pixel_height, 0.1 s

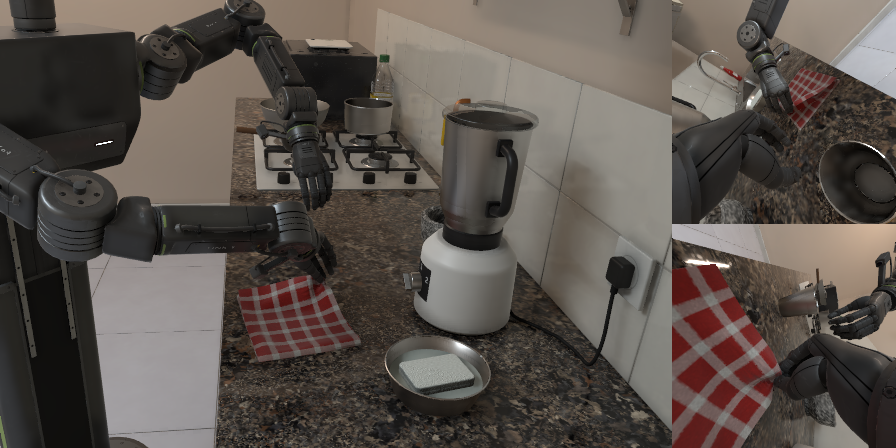R -5 519 959, 48 86 20, -24 -9 97, 0, tips 13 38 103, 18 47 106, 6 44 105, -10 39 102, -23 41 92. L -35 439 1127, 13 99 3, -23 0 97, 30, tips 13 -18 104, 18 -60 105, 4 -61 105, -10 -61 102, -24 -63 92. Camera 569, 2 40 92, 100 -5 0

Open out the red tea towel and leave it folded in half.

R318276050500500500501t504528482i498480490m498490495r500500500l500500500 L307200130500500500501t500500500i500500500m500500500r500500500l500500500
